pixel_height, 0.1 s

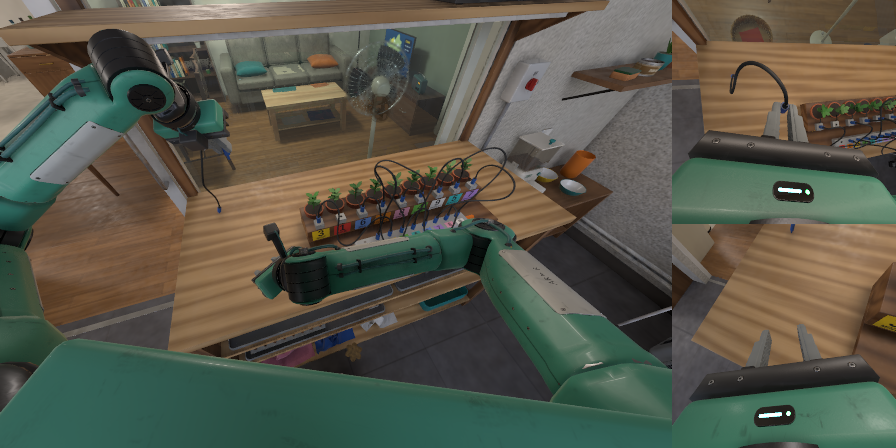R -167 486 279, -57 67 47, 64 1 76, 39. L -254 266 457, 5 82 57, 99 -11 7, 11. Base. Head 6 49. Camera 604, 0 76 65, 100 0 0

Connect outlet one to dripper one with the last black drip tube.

R260262127502497501500 L194147358501531528489 B500500500 E500500
